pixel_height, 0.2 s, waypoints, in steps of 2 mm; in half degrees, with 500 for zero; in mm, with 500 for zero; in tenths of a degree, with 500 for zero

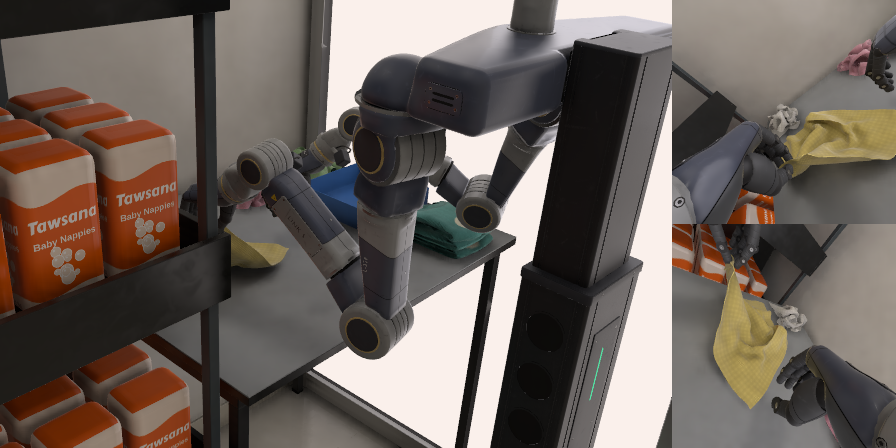R -70 673 1438, -13 99 1, -99 -13 -6, 20, tips 15 30 124, 21 64 126, 4 64 125, -12 64 122, -27 67 109. L -190 619 1220, -15 98 14, 73 21 -65, 0, tips 16 -42 122, 22 -57 125, 4 -58 124, -12 -54 122, -27 -55 110. Base. Camera 1560, 2 44 90, 100 -6 0

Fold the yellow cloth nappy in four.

R280217437500485498506t500496500i500504500m500504500r500504500l500504500 L209230471500500500499t501488495i499509497m500503499r500500500l500500500 B500500500
